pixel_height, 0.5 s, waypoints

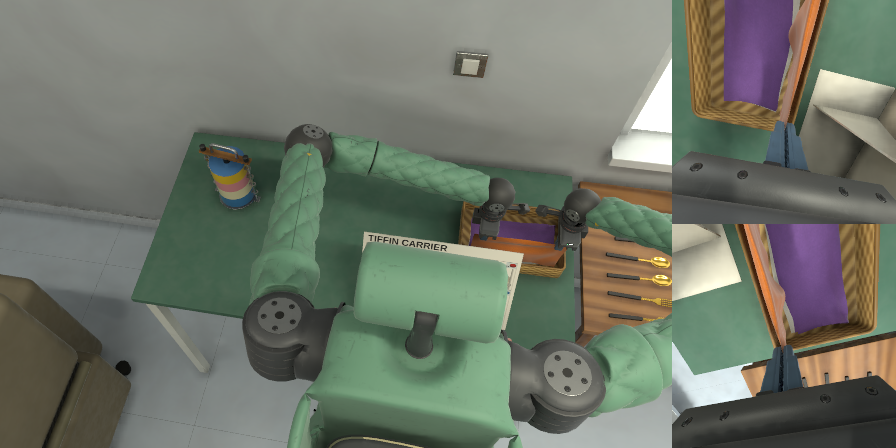R 561 1518 816, -1 100 1, 20 0 98, 2. L 355 1517 853, 0 100 0, -19 0 -98, 2. Base. Camera 1672, -4 86 51, 100 5 0

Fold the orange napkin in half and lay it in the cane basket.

R558243147500500500503 L483233147500500500503
